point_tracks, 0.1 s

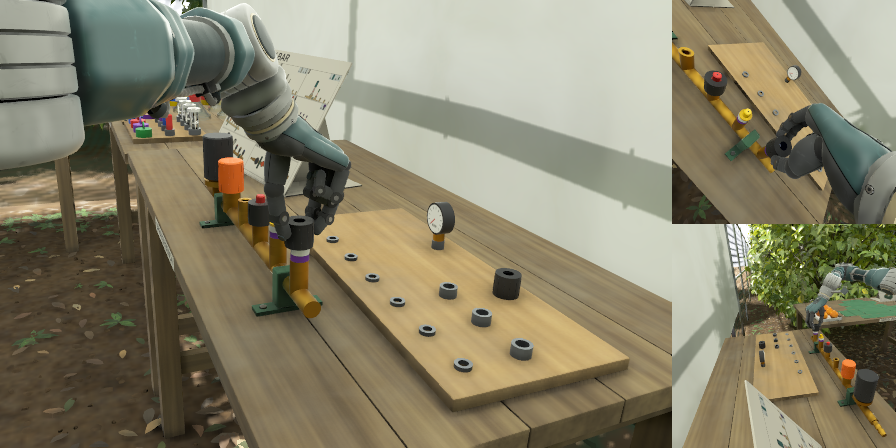R -41 0 693, -5 94 34, 73 -20 65, 27, tips 15 23 125, 24 66 125, 6 65 125, -10 43 56, -22 42 51. Base. Camera 369, 4 -94 -34
0: (302.4, 120.3, 0.652)
1: (283.9, 226.9, 0.678)
2: (314.7, 218.8, 0.708)
3: (0.015, 0.023, 0.125)
4: (0.024, 0.066, 0.125)
5: (0.006, 0.065, 0.125)
6: (-0.010, 0.043, 0.056)
7: (-0.022, 0.042, 0.051)
base: (0.000, 0.000, 0.000)

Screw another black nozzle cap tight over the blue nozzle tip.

0: (302.5, 125.3, 0.654)
1: (289.0, 230.1, 0.685)
2: (310.0, 224.4, 0.706)
3: (0.016, 0.037, 0.122)
4: (0.023, 0.060, 0.124)
5: (0.006, 0.058, 0.123)
6: (-0.011, 0.042, 0.056)
7: (-0.021, 0.041, 0.052)
